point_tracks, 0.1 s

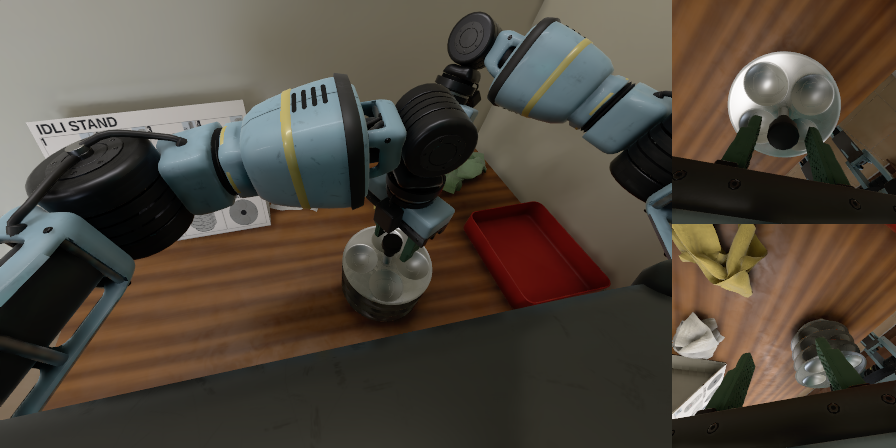R 170 -132 545, -28 78 56, 74 55 -39, 70. L 96 29 437, 0 59 81, 60 65 -47, 51. Base. Camera 564, 0 -60 -80
0: (446.7, 98.7, 0.478)
1: (398.7, 149.7, 0.563)
2: (436.2, 169.3, 0.527)
10: (409.4, 190.3, 0.340)
11: (408.2, 255.3, 0.420)
12: (378.3, 226.4, 0.453)
base: (0.000, 0.000, 0.000)

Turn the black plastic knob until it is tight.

10: (409.2, 190.5, 0.340)
11: (411.6, 251.8, 0.424)
12: (374.4, 230.0, 0.449)
